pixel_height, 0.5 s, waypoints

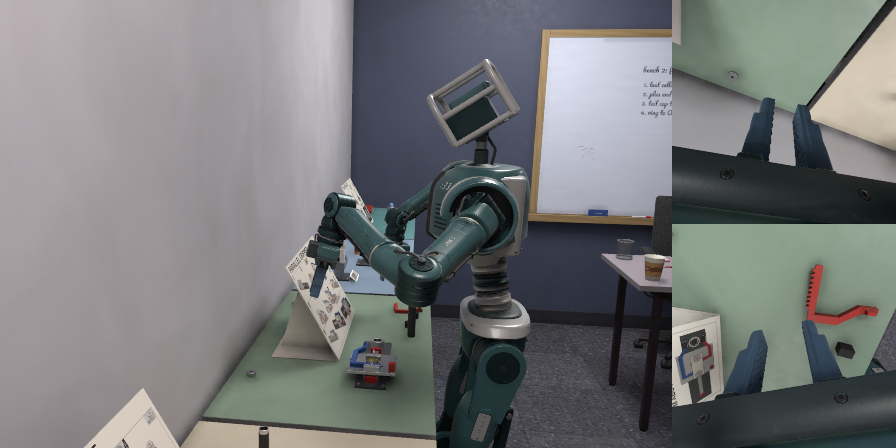R 188 582 2045, -10 99 3, 97 9 22, 34. L -44 434 1404, -27 96 -2, 7 0 -100, 19. Base. Camera 703, 0 19 98, 100 -1 0

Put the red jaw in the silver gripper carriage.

R397294059493537489500 L297268329501493506500 B500500500
